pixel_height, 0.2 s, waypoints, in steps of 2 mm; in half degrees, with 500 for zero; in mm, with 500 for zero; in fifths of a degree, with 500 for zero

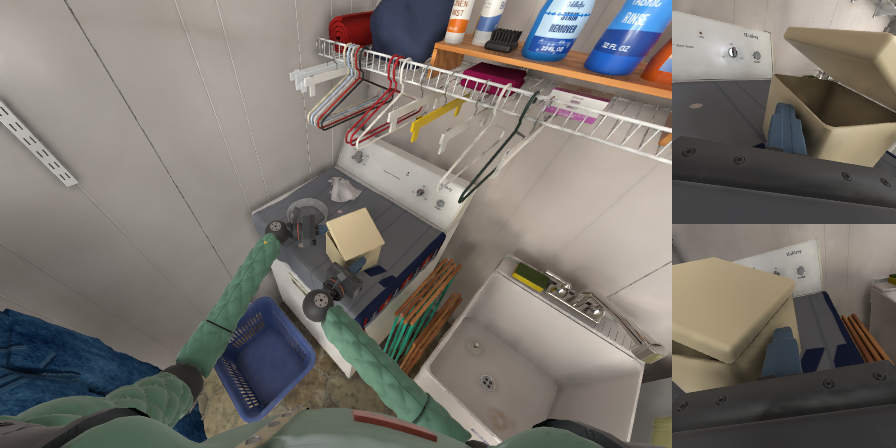R 86 682 457, 65 9 76, 76 0 -65, 0. L -1 675 595, 99 2 10, 10 2 -99, 0. Head 1 47. Camera 780, 0 74 67, 100 0 0

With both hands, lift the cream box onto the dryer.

R362261049500498500500 L334223057506511510501
